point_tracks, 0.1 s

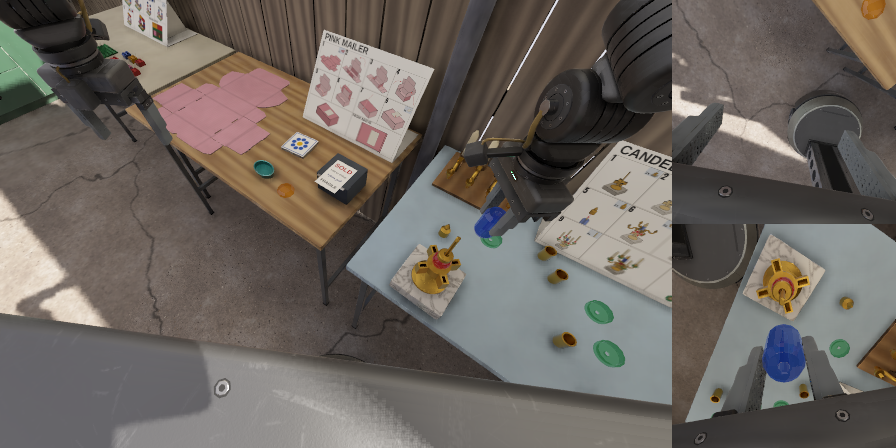R 267 -9 458, 1 54 84, -6 -84 54, 35. L -366 -163 488, 0 54 84, 99 10 -7, 110. Base. Camera 685, 0 -54 -84
0: (536.6, 166.9, 0.358)
1: (498.9, 231.6, 0.443)
2: (486.9, 204.9, 0.473)
10: (79.4, 63.7, 0.388)
11: (166.3, 135.7, 0.484)
12: (98.4, 129.9, 0.493)
base: (0.000, 0.000, 0.000)

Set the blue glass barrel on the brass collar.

0: (527.3, 163.6, 0.360)
1: (490.3, 226.1, 0.448)
2: (480.9, 204.4, 0.473)
10: (79.6, 63.5, 0.388)
11: (166.5, 135.5, 0.484)
12: (98.6, 129.7, 0.493)
